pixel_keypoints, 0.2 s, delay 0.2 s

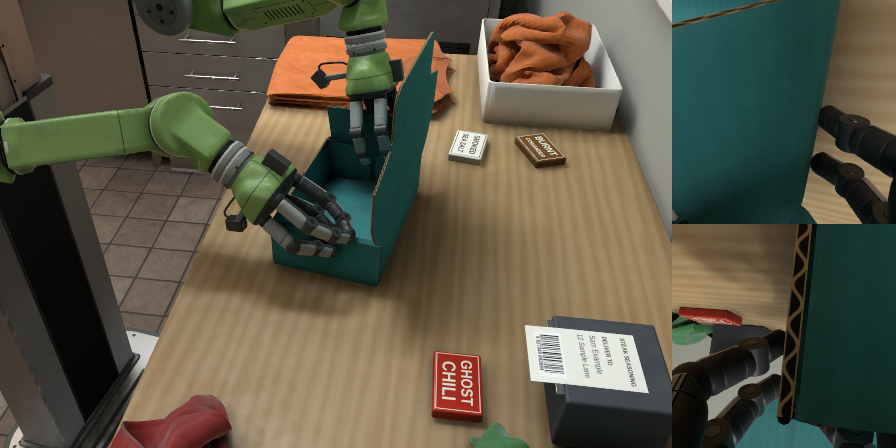R 1 21 846, 81 59 3, 32 -48 82, 4, tips 18 -3 144, 18 17 144, -18 3 147, -18 -6 149. L 71 -110 1004, 17 94 31, 31 -35 89, 40, tips 18 28 146, 18 -27 146, -18 -27 147, -18 27 147. Base. Camera 613, 0 -78 -63

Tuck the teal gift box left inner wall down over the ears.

R425449505496537509501526505t500513493i501481492m500468479r500535478 L524301517547403514539419528t501494499i500510498m500511497r500489497
